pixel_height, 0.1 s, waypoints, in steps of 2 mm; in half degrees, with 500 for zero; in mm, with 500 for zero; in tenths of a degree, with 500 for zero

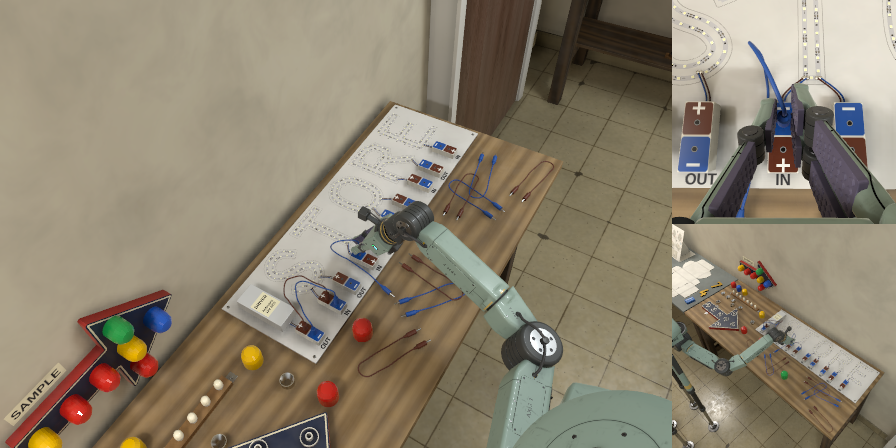R -43 1234 911, -52 79 33, 55 1 84, 12. Base. Camera 2102, -7 78 62, 100 8 0

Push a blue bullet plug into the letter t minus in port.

R357244434481500469498 B500500500
